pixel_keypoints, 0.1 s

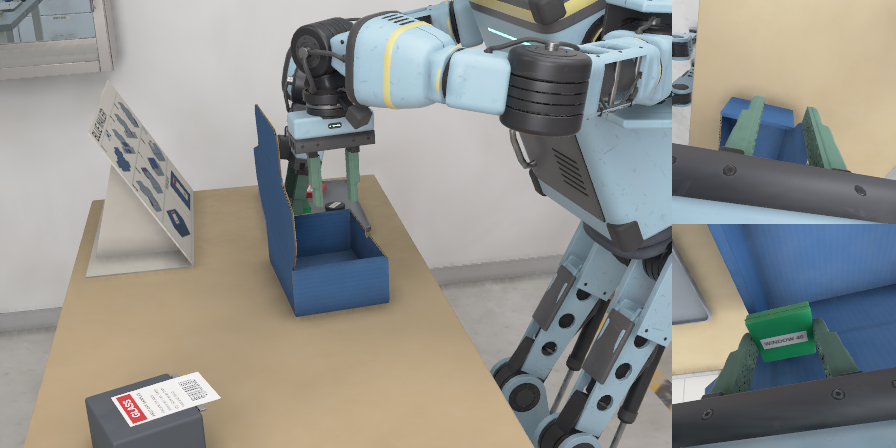R -75 -39 1673, -18 93 31, 24 35 -91, 54. L -1 -41 1343, 6 93 36, -97 15 -21, 39. Base. Camera 1487, -5 -93 -36

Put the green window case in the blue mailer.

R470393492455483488462500496 L493331500 B500500500
